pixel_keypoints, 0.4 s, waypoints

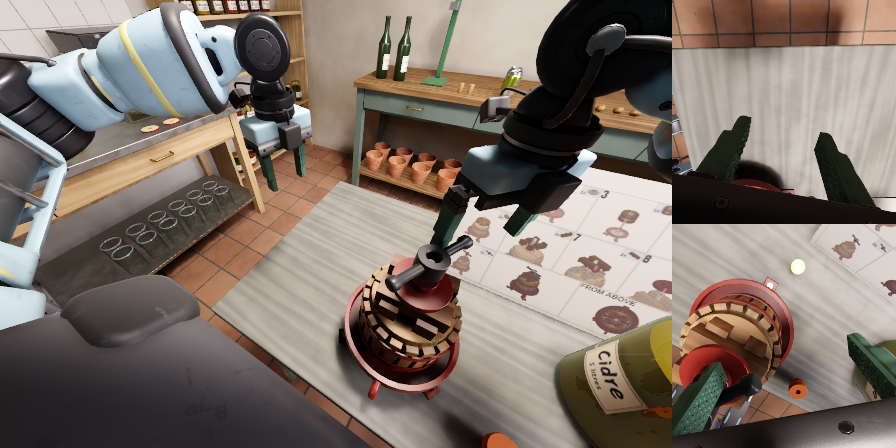R 194 14 305, 0 71 71, 97 -18 18, 110. L -99 -95 453, 0 70 71, 70 -50 50, 59. Base. Head 30 45. Camera 484, 0 -71 -71

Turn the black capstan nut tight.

R743453260 L439336499 B500500500
